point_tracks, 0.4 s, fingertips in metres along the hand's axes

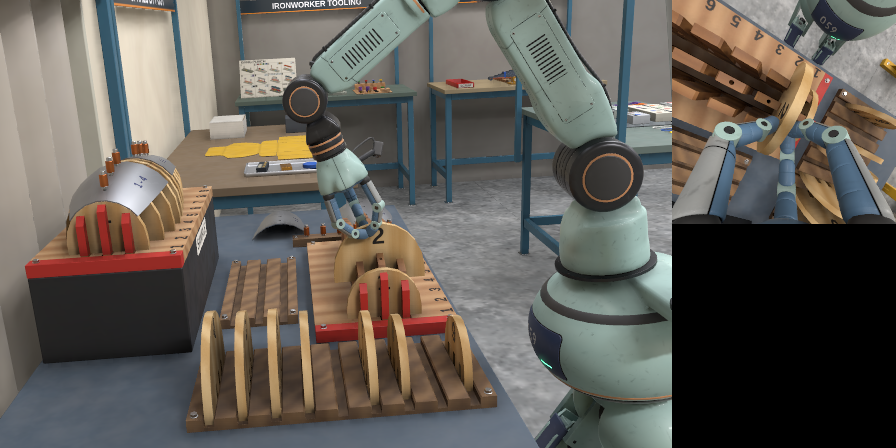R 52 12 1218, 41 87 29, 7 29 -96, 6, tips 0 -14 145, 5 8 142, -5 8 142. Base. Camera 517, -5 -96 -28
0: (337.1, 168.6, 1.183)
1: (364.2, 227.6, 1.230)
2: (365.8, 232.0, 1.206)
3 thumb: (0.000, -0.014, 0.145)
4 index: (0.005, 0.008, 0.142)
5 middle: (-0.005, 0.008, 0.142)
base: (0.000, 0.000, 0.000)

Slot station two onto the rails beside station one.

0: (337.5, 186.0, 1.191)
1: (363.6, 242.5, 1.247)
2: (366.4, 250.4, 1.205)
3 thumb: (0.000, 0.014, 0.126)
4 index: (-0.020, -0.012, 0.116)
5 middle: (0.020, -0.011, 0.117)
